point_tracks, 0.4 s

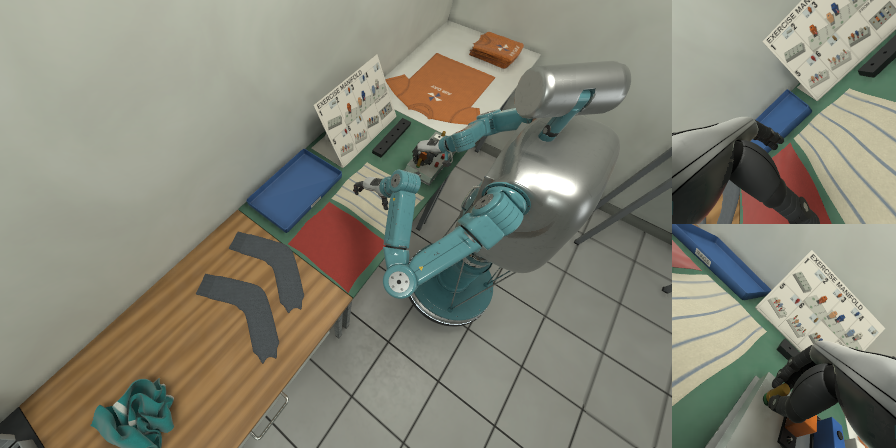R 352 -262 1270, -5 44 90, -78 -58 24, 9, tips 15 34 124, 24 58 125, 6 58 125. L 129 -91 1085, 1 49 87, 78 54 -31, 96, tips 15 12 123, 21 -106 124, 4 -106 125. Base. Camera 1064, -1 -49 -87
0: (428.2, 141.1, 1.162)
1: (421.8, 162.5, 1.266)
2: (416.0, 158.9, 1.273)
3: (0.015, 0.034, 0.124)
4: (0.024, 0.058, 0.125)
5: (0.006, 0.058, 0.125)
10: (374.4, 177.0, 0.980)
11: (384.6, 206.1, 1.067)
12: (358.0, 189.5, 1.103)
13: (0.015, 0.012, 0.123)
14: (0.021, -0.106, 0.124)
15: (0.004, -0.106, 0.125)
base: (0.000, 0.000, 0.000)

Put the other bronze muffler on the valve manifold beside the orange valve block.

0: (427.7, 142.6, 1.170)
1: (420.4, 163.2, 1.275)
2: (416.4, 160.7, 1.280)
3: (0.016, 0.045, 0.121)
4: (0.022, 0.051, 0.123)
5: (0.006, 0.053, 0.122)
